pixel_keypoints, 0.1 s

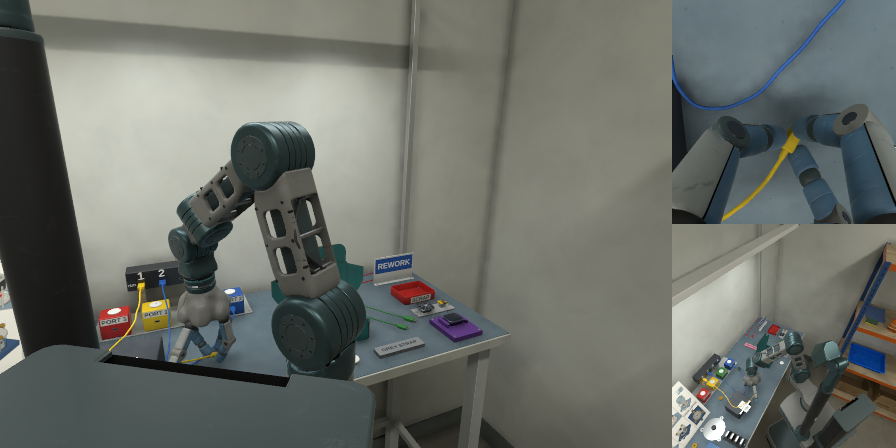R -269 277 850, 3 94 34, 93 11 -36, 10, tips 0 -10 157, 23 0 157, 0 19 160, -131 0 131. Base. Camera 543, 0 -96 -27

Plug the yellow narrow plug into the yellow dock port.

R368617500372686498379690502t500501499i501500501m500496499r500500500 B500500500
